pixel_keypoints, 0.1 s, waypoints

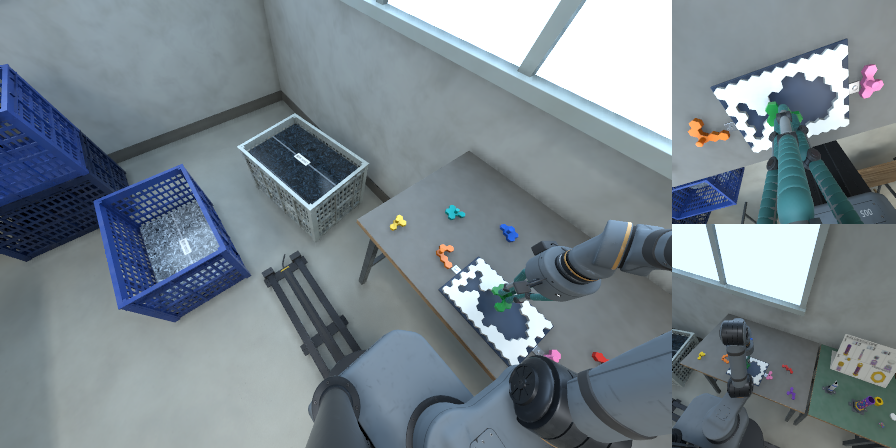R 461 188 629, 0 51 86, 86 43 -26, 12. Base. Camera 1504, 0 -51 -86

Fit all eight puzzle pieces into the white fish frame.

R704583502666600501674607503 B500500500
